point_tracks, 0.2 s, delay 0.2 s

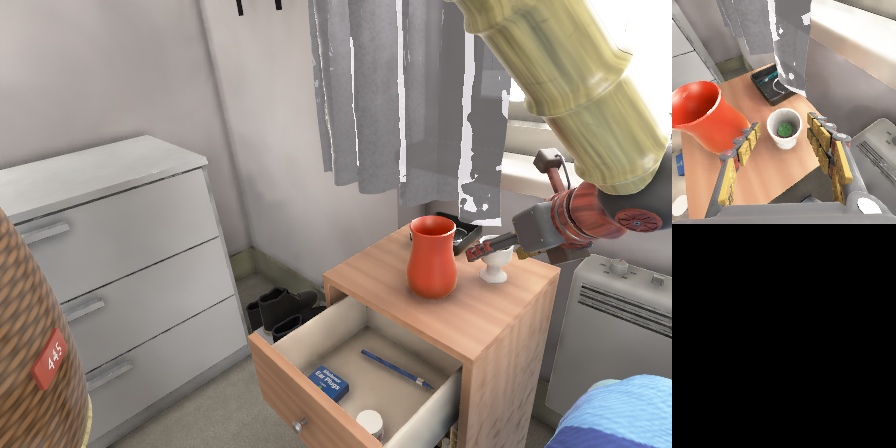R 262 40 635, -11 27 96, 97 -18 16, 75. Camera 1011, -9 -88 -46
0: (544.3, 229.0, 0.520)
1: (471.1, 253.7, 0.627)
2: (524.6, 242.7, 0.642)

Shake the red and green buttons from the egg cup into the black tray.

0: (544.6, 229.3, 0.520)
1: (480.8, 251.9, 0.630)
2: (515.7, 244.7, 0.640)
